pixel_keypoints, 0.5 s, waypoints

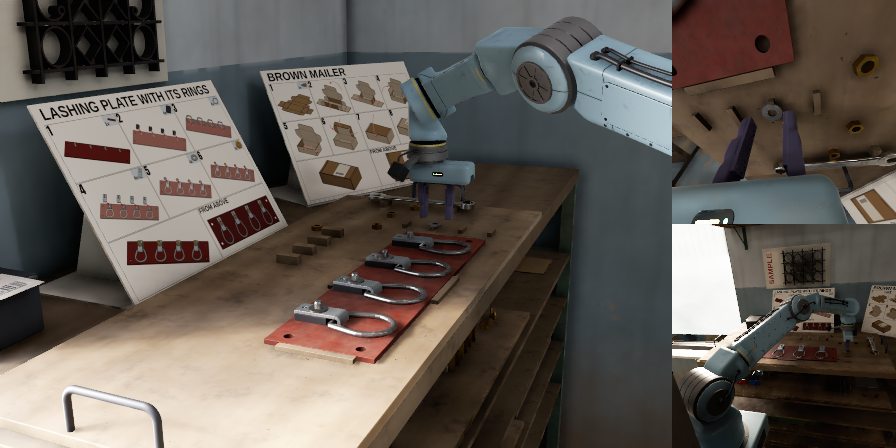R 158 -24 1297, 3 96 27, -91 -9 41, 33. Base. Camera 1187, -2 -96 -26

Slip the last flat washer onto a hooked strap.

R590389504604493504575488504 B500500500
